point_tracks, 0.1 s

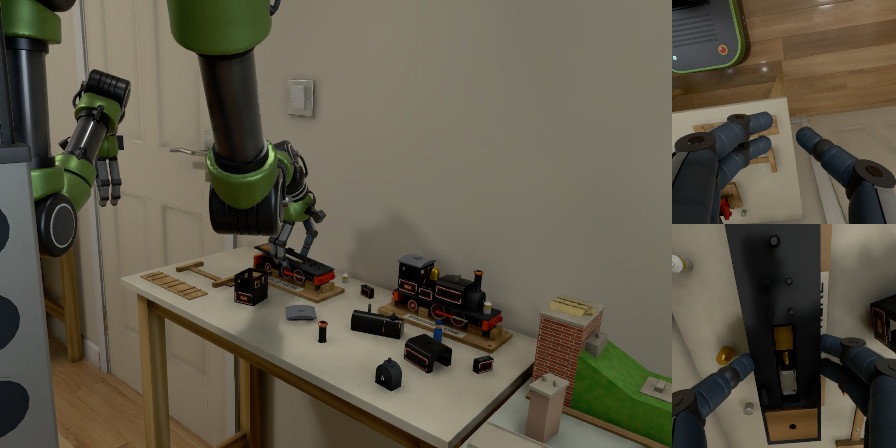R -97 73 1238, -10 95 29, -65 16 -74, 52, tips 0 -33 145, 12 36 146, -12 36 146. L -500 -59 1179, -4 97 25, -58 -22 78, 20, tips 0 19 146, 12 -18 147, -12 -18 147. Base. Camera 452, 4 -97 -25
0: (296.7, 204.2, 1.203)
1: (303.6, 251.6, 1.264)
2: (281.4, 258.0, 1.211)
3: (0.000, -0.033, 0.145)
4: (0.012, 0.036, 0.146)
5: (-0.012, 0.036, 0.146)
10: (101.3, 140.6, 1.149)
11: (103.0, 194.3, 1.195)
12: (107.7, 197.7, 1.163)
13: (0.000, 0.019, 0.146)
14: (0.012, -0.018, 0.147)
15: (-0.012, -0.018, 0.147)
base: (0.000, 0.000, 0.000)

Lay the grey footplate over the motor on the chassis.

0: (295.8, 204.7, 1.205)
1: (301.5, 253.1, 1.259)
2: (283.9, 258.2, 1.217)
3: (0.000, -0.006, 0.136)
4: (0.012, 0.012, 0.141)
5: (-0.012, 0.012, 0.141)
10: (101.3, 140.5, 1.149)
11: (102.9, 194.3, 1.195)
12: (107.7, 197.7, 1.163)
